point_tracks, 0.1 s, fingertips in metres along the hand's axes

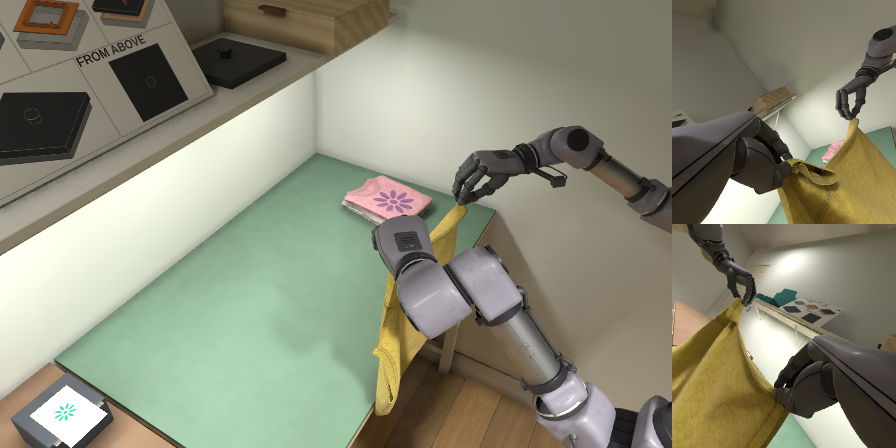R 271 -50 1123, -60 72 35, -76 -36 -55, 0, tips 14 46 122, 21 56 125, 5 56 125, -11 50 122, -29 52 110. L 111 44 878, -8 26 96, 9 96 -25, 0, tips 15 -48 121, 22 -60 125, 5 -59 125, -11 -54 122, -30 -55 109. Base. Camera 938, 1 -79 -61
0: (504.1, 155.4, 1.082)
1: (466.7, 201.0, 1.129)
2: (460.8, 197.4, 1.118)
3 thumb: (0.014, 0.046, 0.122)
4 index: (0.021, 0.056, 0.125)
5 middle: (0.005, 0.056, 0.125)
6 ring: (-0.011, 0.050, 0.122)
7 little: (-0.029, 0.052, 0.110)
10: (419.0, 232.5, 0.762)
11: (403.1, 255.8, 0.876)
12: (401.7, 243.9, 0.881)
13 thumb: (0.015, -0.048, 0.121)
14 index: (0.022, -0.060, 0.125)
15 middle: (0.005, -0.059, 0.125)
16 ring: (-0.011, -0.054, 0.122)
17 little: (-0.030, -0.055, 0.109)
base: (0.000, 0.000, 0.000)

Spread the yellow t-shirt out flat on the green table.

0: (498.0, 155.8, 1.089)
1: (461.6, 201.3, 1.137)
2: (455.6, 197.7, 1.126)
3 thumb: (0.019, 0.067, 0.111)
4 index: (0.020, 0.041, 0.119)
5 middle: (0.005, 0.048, 0.121)
6 ring: (-0.011, 0.051, 0.122)
10: (411.5, 231.8, 0.771)
11: (395.9, 255.7, 0.884)
12: (394.4, 244.0, 0.889)
13 thumb: (0.018, -0.065, 0.112)
14 index: (0.021, -0.043, 0.119)
15 middle: (0.005, -0.053, 0.122)
16 ring: (-0.012, -0.055, 0.122)
17 little: (-0.030, -0.056, 0.109)
